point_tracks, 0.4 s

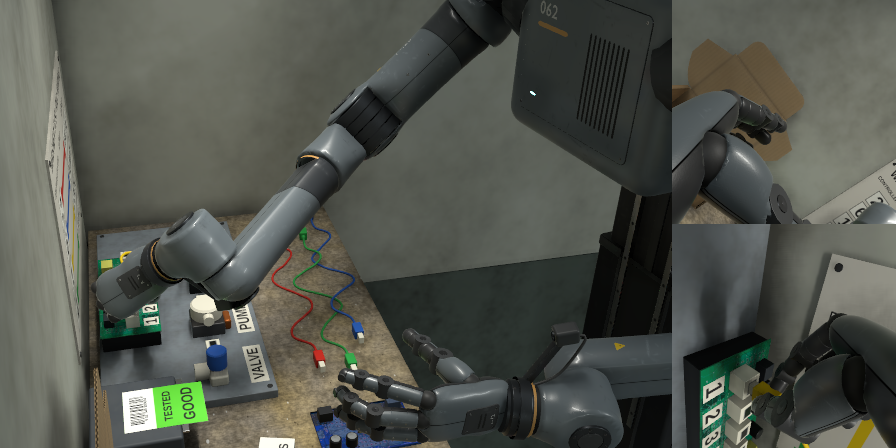R -305 105 1221, -28 6 96, -81 52 -27, 0, tips 31 35 123, 25 58 124, 6 44 67, -13 40 59. L 50 149 906, -78 -38 50, 62 -33 71, 96, tips 17 13 122, 29 -106 123, 6 -107 125, -18 -107 121. Base. Camera 788, 2 -87 -49
0: (129.2, 297.1, 1.106)
1: (131.8, 291.5, 1.224)
2: (119.7, 298.9, 1.218)
3: (0.031, 0.035, 0.123)
4: (0.025, 0.058, 0.124)
5: (0.006, 0.044, 0.067)
6: (-0.013, 0.040, 0.059)
10: (477.0, 416.3, 0.846)
11: (411.2, 337.7, 0.947)
12: (348.7, 386.1, 0.865)
13: (0.017, 0.013, 0.122)
14: (0.029, -0.106, 0.123)
15: (0.006, -0.107, 0.125)
16: (-0.018, -0.107, 0.121)
base: (0.000, 0.000, 0.000)

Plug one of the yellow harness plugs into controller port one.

0: (129.9, 300.4, 1.112)
1: (132.7, 294.4, 1.230)
2: (120.4, 302.0, 1.224)
3: (0.031, 0.062, 0.111)
4: (0.023, 0.032, 0.111)
5: (0.006, 0.044, 0.068)
10: (476.8, 416.3, 0.846)
11: (411.1, 337.7, 0.947)
12: (348.6, 386.1, 0.865)
